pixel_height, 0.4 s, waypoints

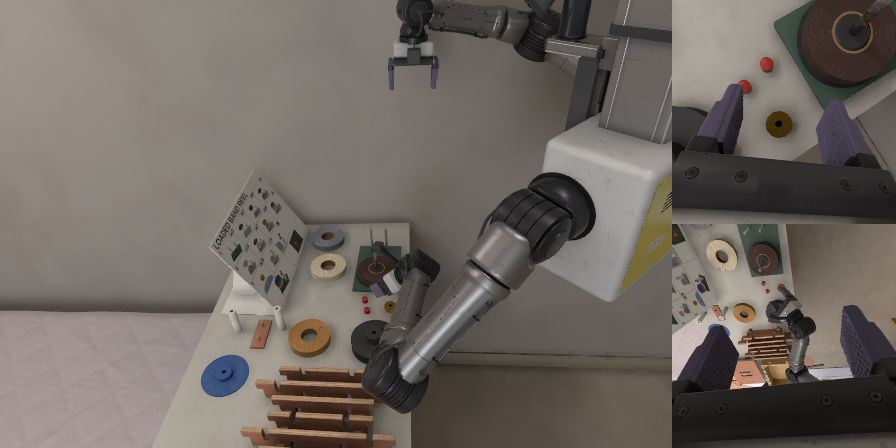R 149 413 1151, -5 100 -4, 99 5 -10, 94. L 36 890 918, -49 73 48, 75 6 66, 68. Base. Camera 987, -7 59 81, 99 12 0

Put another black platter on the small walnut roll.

R412082574500500500500 L375320103500478490500 B500500500
